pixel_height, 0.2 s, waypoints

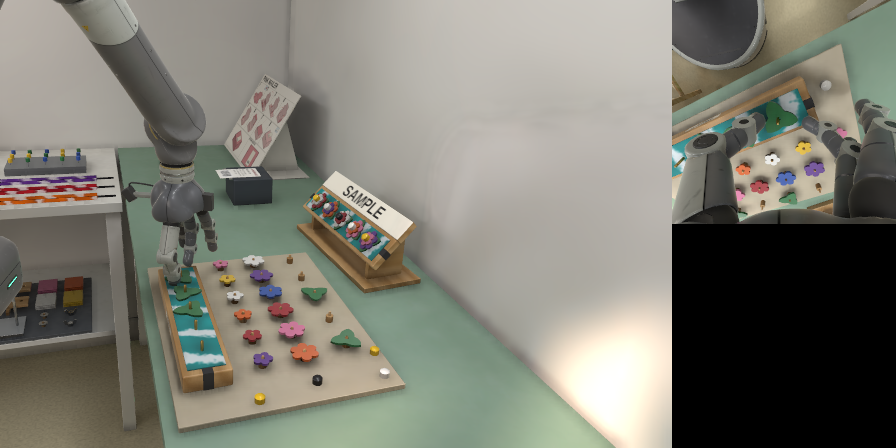R -261 516 1014, 0 100 3, 12 -3 99, 50, tips 0 -38 176, 30 100 173, 0 35 178, -30 99 174. Base. Camera 585, 3 38 93, 100 -7 0

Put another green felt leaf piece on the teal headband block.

R181261075500499500502t500500500i500516490m500501500r500520488 B500500500
